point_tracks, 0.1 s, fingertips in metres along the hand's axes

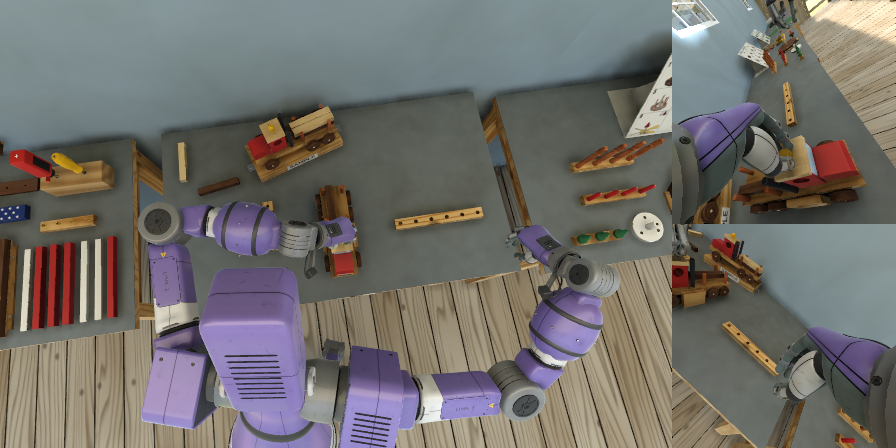R 454 64 955, 1 25 97, -35 -91 23, 15, tips 15 32 125, 24 62 126, 6 61 125, -10 41 66. L 13 46 1032, 1 20 98, -92 38 -7, 10, tips 16 -35 124, 24 -59 125, 5 -61 125, -10 -43 56. Base. Camera 1181, 0 -25 -97
0: (539.1, 238.6, 0.839)
1: (517.7, 254.8, 0.951)
2: (511.3, 242.0, 0.959)
3 thumb: (0.015, 0.032, 0.125)
4 index: (0.024, 0.062, 0.126)
5 middle: (0.006, 0.061, 0.125)
6 ring: (-0.010, 0.041, 0.066)
10: (340.0, 231.9, 0.915)
11: (334.8, 241.9, 1.031)
12: (344.9, 237.7, 1.034)
13 thumb: (0.016, -0.035, 0.124)
14 index: (0.024, -0.059, 0.125)
15 middle: (0.005, -0.061, 0.125)
16 ring: (-0.010, -0.043, 0.056)
base: (0.000, 0.000, 0.000)

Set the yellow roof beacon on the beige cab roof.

0: (539.1, 238.4, 0.839)
1: (517.8, 254.8, 0.951)
2: (511.3, 241.8, 0.960)
5 middle: (0.006, 0.062, 0.125)
10: (340.0, 231.5, 0.911)
11: (334.2, 241.9, 1.027)
12: (345.5, 237.2, 1.030)
13 thumb: (0.016, -0.032, 0.124)
14 index: (0.024, -0.060, 0.125)
15 middle: (0.005, -0.062, 0.125)
